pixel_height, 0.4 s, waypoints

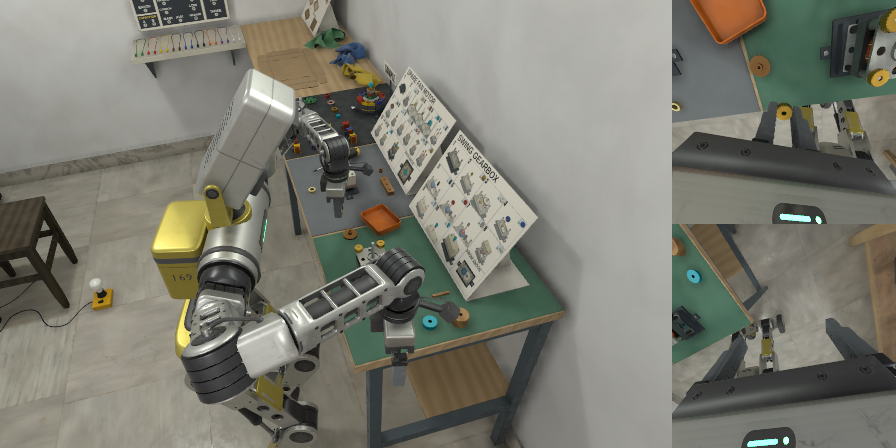R 69 763 497, 0 100 0, 0 0 -100, 110. L -37 899 1053, 0 100 1, -12 1 -99, 20. Base. Camera 1055, -3 67 74, 100 5 0

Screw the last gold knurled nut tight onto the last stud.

R394349292500500500500 L359242172499458499480 B500500500
